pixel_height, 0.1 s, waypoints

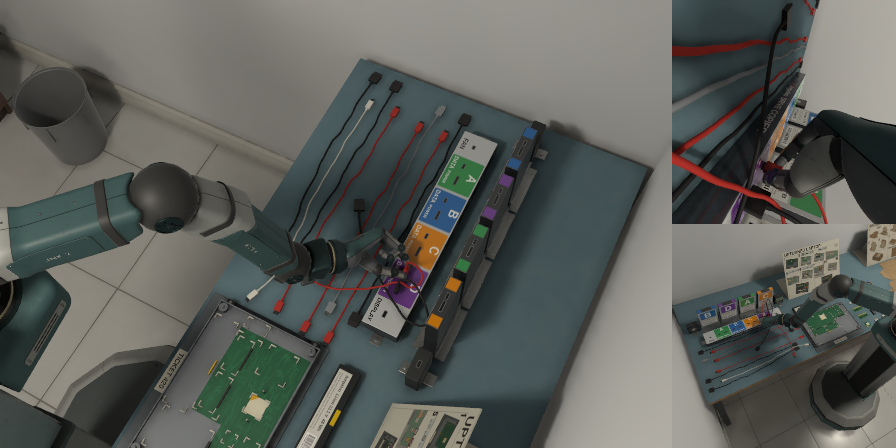R 32 1375 588, 79 49 -37, 44 -5 89, 2, tips 19 33 125, 16 56 125, 7 45 62. Base. Camera 1431, -7 89 45, 100 7 0

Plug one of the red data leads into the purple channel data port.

R403266052500500500498t508546473i510462475m500500500 B499500500
